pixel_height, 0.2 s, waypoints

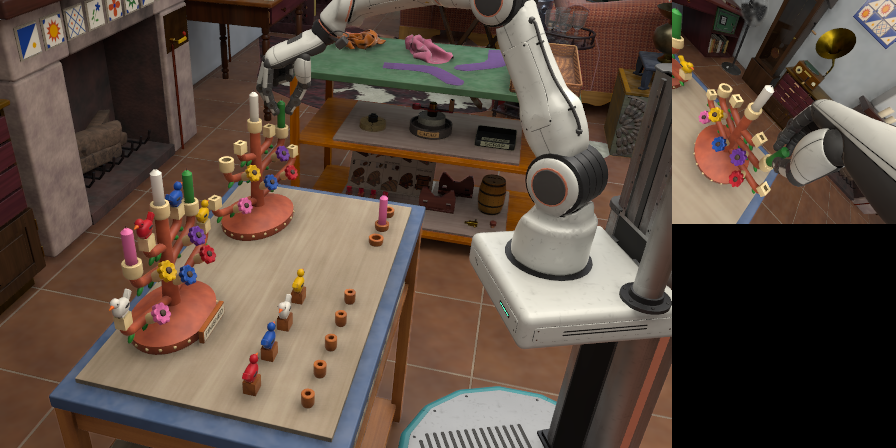R -113 600 1532, -9 100 3, -100 -9 -1, 10, tips 22 52 176, 34 83 178, 9 83 178, -14 61 80, -31 59 72. Base. Camera 879, 1 52 85, 100 -3 0

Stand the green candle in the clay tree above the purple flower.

R282108273500500499502t500499500i500502500m500502500r500500499l500500500 B500500500
